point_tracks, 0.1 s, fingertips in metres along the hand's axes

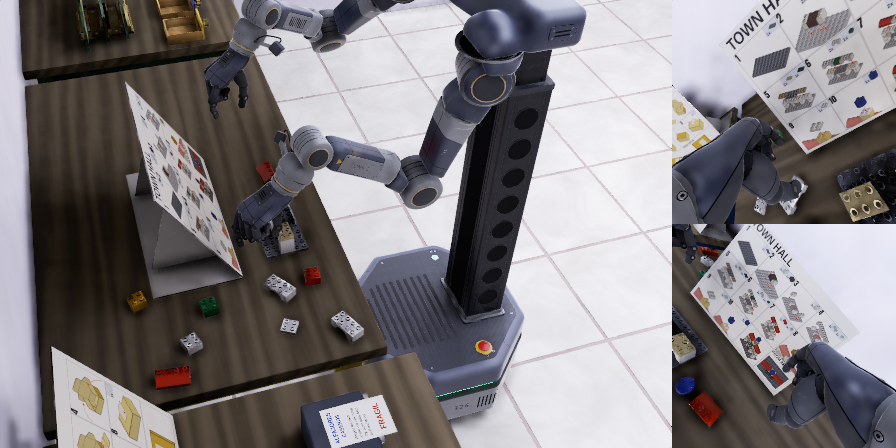R -250 -269 1817, -1 73 69, -80 41 -45, 35, tips 15 12 124, 15 81 126, 6 44 75, -9 40 66, -21 39 59. L -159 25 1607, -1 72 69, 92 -27 29, 38, tips 15 -12 124, 15 -86 125, 6 -44 74, -10 -41 66, -22 -39 60. Base. Camera 1243, 1 -72 -69
0: (223.2, 62.4, 1.735)
1: (237.7, 103.1, 1.830)
2: (217.4, 111.2, 1.805)
3 thumb: (0.015, 0.012, 0.124)
4 index: (0.015, 0.081, 0.126)
5 middle: (0.006, 0.044, 0.075)
6 ring: (-0.009, 0.040, 0.066)
7 little: (-0.021, 0.039, 0.059)
10: (254.3, 191.4, 1.524)
11: (271.0, 231.5, 1.615)
12: (244.5, 239.0, 1.598)
13 thumb: (0.015, -0.012, 0.124)
14 index: (0.015, -0.086, 0.125)
15 middle: (0.006, -0.044, 0.074)
16 ring: (-0.010, -0.041, 0.066)
17 little: (-0.022, -0.039, 0.060)
base: (0.000, 0.000, 0.000)

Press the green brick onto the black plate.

0: (223.1, 62.4, 1.735)
1: (237.7, 103.2, 1.830)
2: (217.3, 111.3, 1.805)
5 middle: (0.006, 0.043, 0.074)
7 little: (-0.022, 0.039, 0.059)
10: (233.3, 201.8, 1.483)
11: (251.0, 242.1, 1.575)
12: (225.1, 250.4, 1.557)
13 thumb: (0.015, -0.013, 0.124)
14 index: (0.015, -0.079, 0.126)
15 middle: (0.006, -0.044, 0.073)
16 ring: (-0.010, -0.041, 0.065)
